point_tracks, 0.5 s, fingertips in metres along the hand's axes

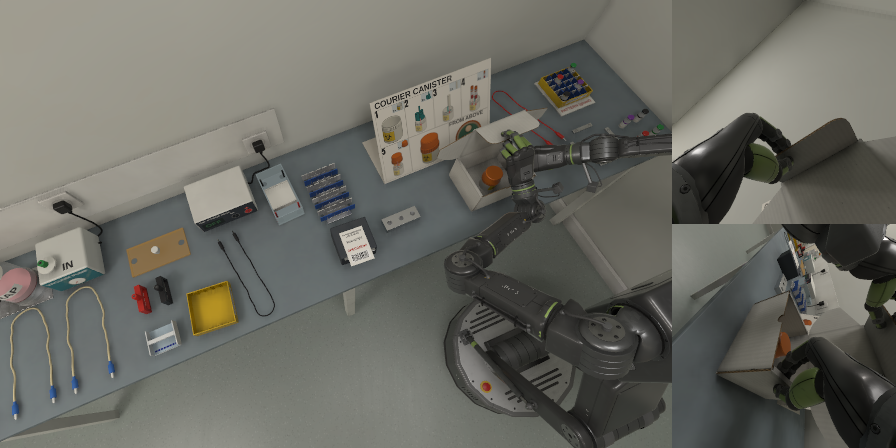R 613 -191 1217, -15 -11 98, -97 19 -13, 5, tips 14 35 124, 24 53 125, 7 56 125, -10 42 56, -22 42 51. L 481 -247 1054, -36 -81 45, 9 45 89, 0, tips 16 -39 123, 23 -52 125, 6 -53 125, -10 -43 56, -22 -42 51. Base. Camera 1183, -4 -38 -93
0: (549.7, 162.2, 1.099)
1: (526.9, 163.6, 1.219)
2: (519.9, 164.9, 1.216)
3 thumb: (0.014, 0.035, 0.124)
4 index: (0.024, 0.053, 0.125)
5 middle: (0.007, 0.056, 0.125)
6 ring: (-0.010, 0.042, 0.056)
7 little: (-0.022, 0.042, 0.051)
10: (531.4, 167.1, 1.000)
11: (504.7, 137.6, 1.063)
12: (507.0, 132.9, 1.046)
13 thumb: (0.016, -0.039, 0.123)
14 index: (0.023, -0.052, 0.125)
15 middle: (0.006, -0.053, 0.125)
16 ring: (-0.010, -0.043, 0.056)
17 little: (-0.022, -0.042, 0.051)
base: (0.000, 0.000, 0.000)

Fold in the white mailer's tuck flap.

0: (549.2, 162.7, 1.102)
1: (525.9, 164.2, 1.221)
2: (520.4, 165.2, 1.219)
3 thumb: (0.016, 0.047, 0.120)
4 index: (0.023, 0.048, 0.123)
5 middle: (0.006, 0.050, 0.123)
6 ring: (-0.010, 0.042, 0.057)
7 little: (-0.021, 0.041, 0.051)
10: (528.1, 171.3, 1.018)
11: (502.3, 141.6, 1.080)
12: (504.5, 137.1, 1.062)
13 thumb: (0.016, -0.047, 0.121)
14 index: (0.021, -0.044, 0.122)
15 middle: (0.006, -0.048, 0.122)
